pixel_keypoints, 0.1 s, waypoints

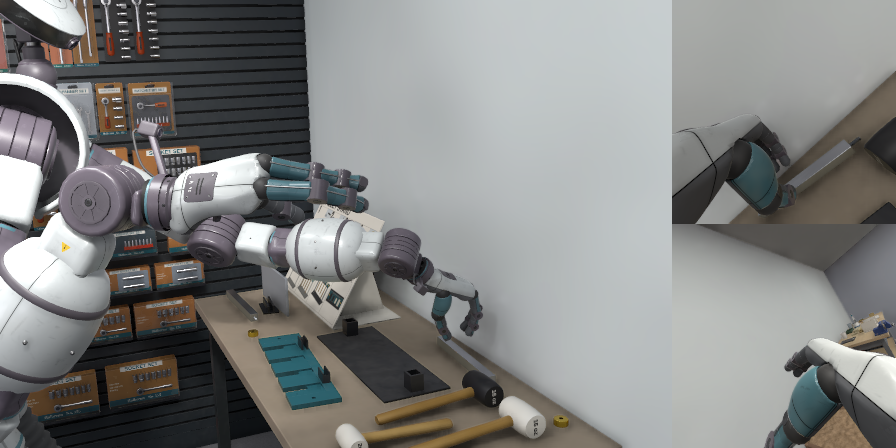R -19 -25 851, 85 20 48, 52 -18 -84, 119, tips 21 -14 152, 30 130 154, 6 130 155. L 277 242 1632, 11 90 43, -94 24 -24, 31, tips 22 -32 153, 30 -84 155, 6 -83 154. Base. Camera 693, -4 -98 -22

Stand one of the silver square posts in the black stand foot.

R391432500456484500513448500 L620596500611669499634658500t500500500i500500500m500500500 B500500500
